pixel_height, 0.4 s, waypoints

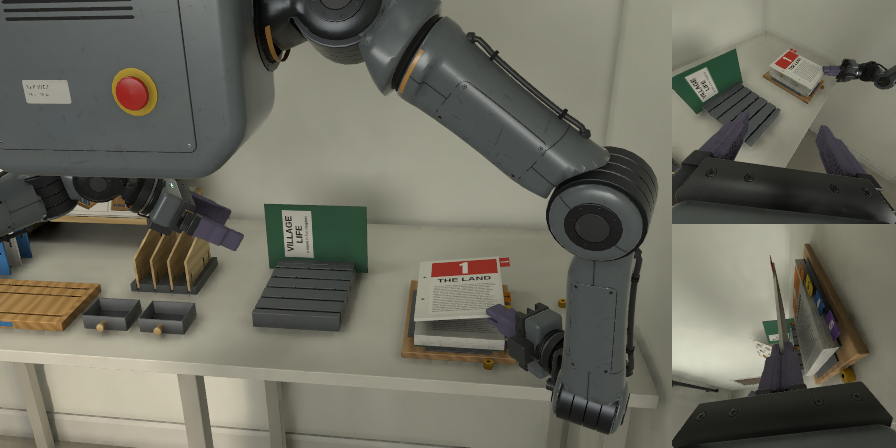R 240 592 945, -45 7 89, 12 99 -2, 4. L -189 435 980, 78 56 26, 32 0 -95, 94. Base. Camera 673, -2 41 91, 100 4 0

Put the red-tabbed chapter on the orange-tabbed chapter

R496322066501500501496 L226226238 B500500500
